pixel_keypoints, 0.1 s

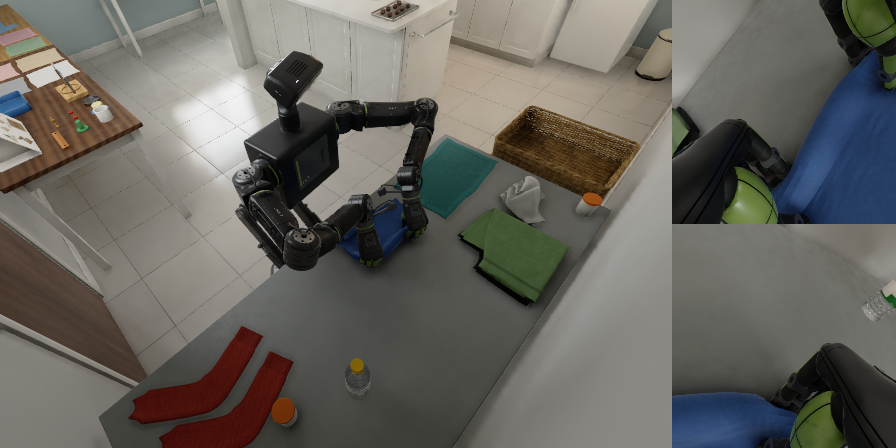R 138 128 1178, 11 58 81, 23 78 -59, 24, tips 15 9 124, 21 47 125, 4 49 126, -13 48 121, -28 50 110. L 264 37 1240, 2 59 80, -27 -77 58, 26, tips 14 -10 124, 21 -52 126, 4 -49 126, -13 -48 122, -28 -50 109. Base. Camera 1822, -6 -63 -78

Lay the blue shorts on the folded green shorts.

R538526504538550498539557509t504543489i497483491m501492495r500499500l500500500 L576483504569510498571517510t505452486i497523489m501511494r500501500l500502499 B500500500
